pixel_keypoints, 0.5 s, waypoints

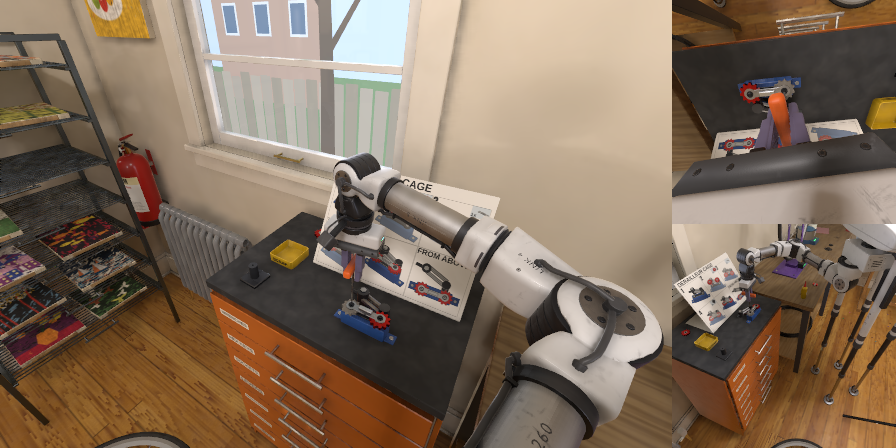R 35 103 651, 0 83 55, -91 -24 35, 15. Base. Head -8 33. Camera 594, 0 -84 -55

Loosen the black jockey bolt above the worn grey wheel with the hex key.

R518496497515572494515561501 B500500500
